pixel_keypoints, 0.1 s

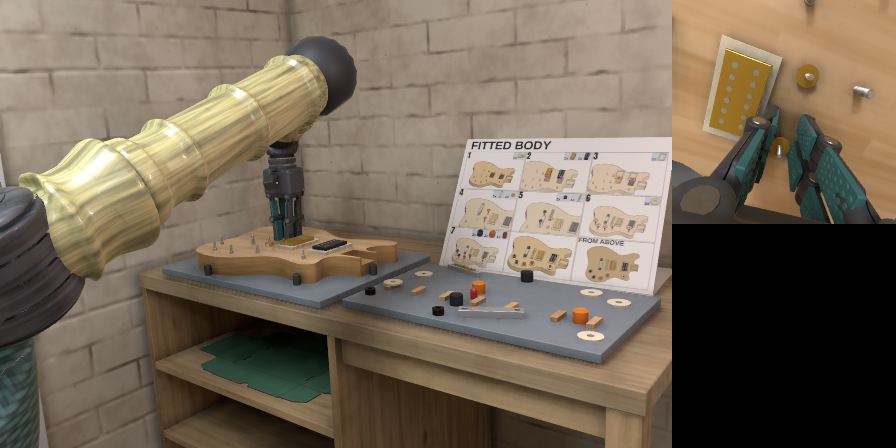R -111 18 1473, 6 98 20, -79 -7 61, 19. Camera 1257, -6 -98 -20

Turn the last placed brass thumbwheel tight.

R447433501456511502447509501
